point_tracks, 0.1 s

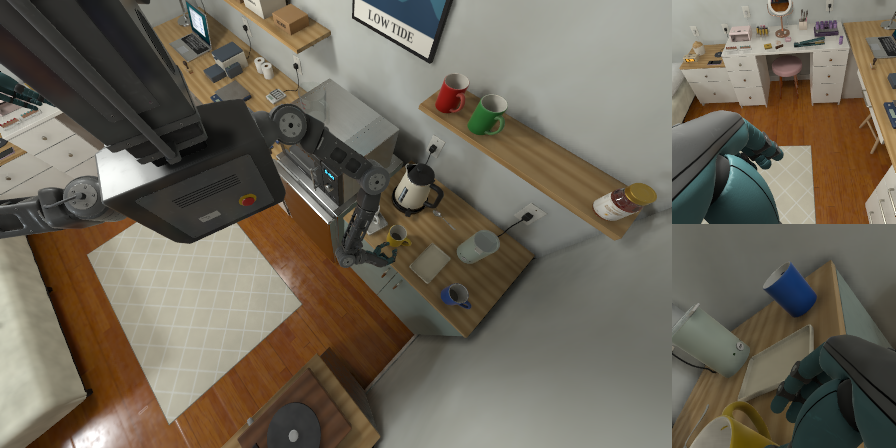R 244 108 1090, 68 -51 53, 65 75 -12, 28, tips 15 25 125, 24 68 125, 6 69 125, -10 40 66. L -771 -326 644, 40 13 91, 85 32 -41, 96, tips 15 12 123, 21 -106 124, 4 -106 125, -13 -107 122. Base. Camera 2000, -3 -40 -92
0: (373.4, 263.0, 1.027)
1: (386.0, 243.1, 1.093)
2: (393.2, 251.3, 1.087)
3: (0.015, 0.025, 0.125)
4: (0.024, 0.068, 0.125)
5: (0.006, 0.069, 0.125)
6: (-0.010, 0.040, 0.066)
10: (-38.3, 67.4, 0.535)
11: (51.1, 102.1, 0.620)
12: (35.5, 97.1, 0.668)
13: (0.015, 0.012, 0.123)
14: (0.021, -0.106, 0.124)
15: (0.004, -0.106, 0.125)
16: (-0.013, -0.107, 0.122)
base: (0.000, 0.000, 0.000)

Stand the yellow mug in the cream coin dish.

0: (375.3, 266.2, 1.023)
1: (386.8, 245.4, 1.089)
2: (393.3, 252.2, 1.086)
3: (0.015, 0.030, 0.124)
4: (0.024, 0.065, 0.126)
5: (0.006, 0.066, 0.125)
10: (-38.5, 67.3, 0.534)
11: (50.9, 102.0, 0.619)
12: (35.4, 97.0, 0.668)
